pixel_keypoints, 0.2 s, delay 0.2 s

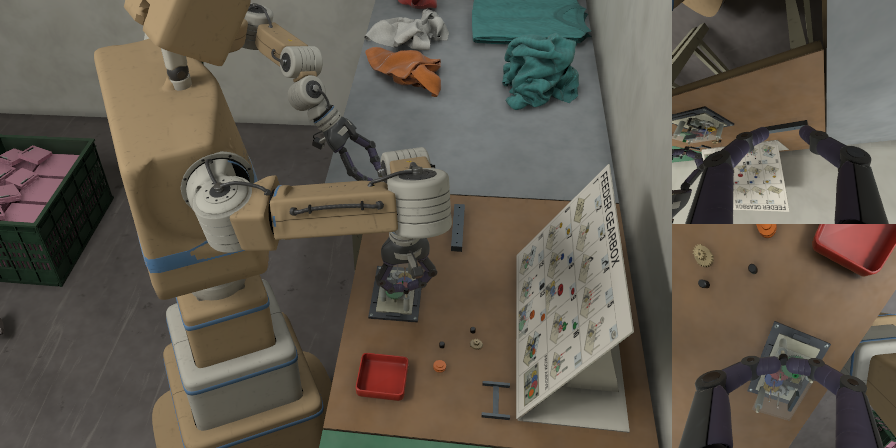R 139 133 1539, 7 74 67, -98 17 -9, 5, tips 0 -12 130, 0 10 130. L 84 -118 1764, 63 72 27, 43 -62 65, 35, tips 0 26 146, 0 -25 147. Base. Camera 1196, -7 -75 -66

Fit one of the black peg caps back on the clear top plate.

R568535502573598502564600502t500507496i500490494 L503363500539413499532431501t500500500i500500500 B500500500
